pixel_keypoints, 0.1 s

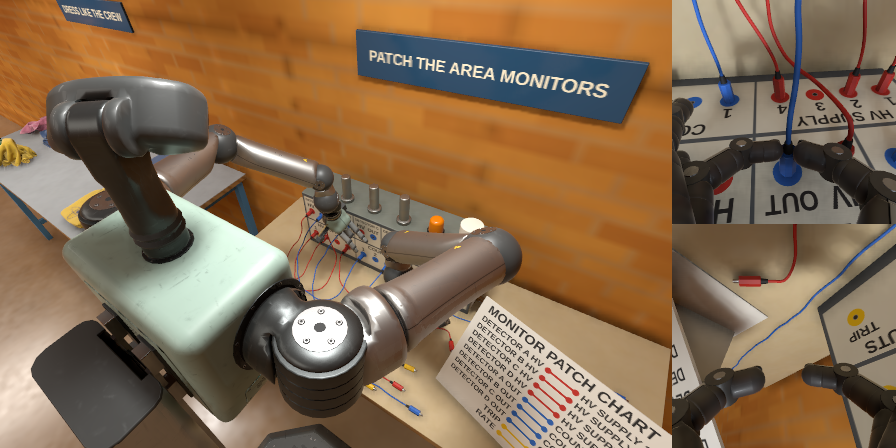R 306 243 1052, 64 50 58, -7 -72 70, 26, tips 0 -23 129, 23 103 129, 0 21 130, -23 103 129. L 19 31 1293, 20 44 88, -77 -49 42, 7, tips 0 16 130, 23 -78 145, 0 -8 132, -23 -86 142. Base. Camera 1071, -9 -73 -68

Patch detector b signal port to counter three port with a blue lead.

R585602501609639498604614504t500500500i500500500m500500500 L498486502505508501508512504t500479485i500500500m500530473r500499499 B500500500
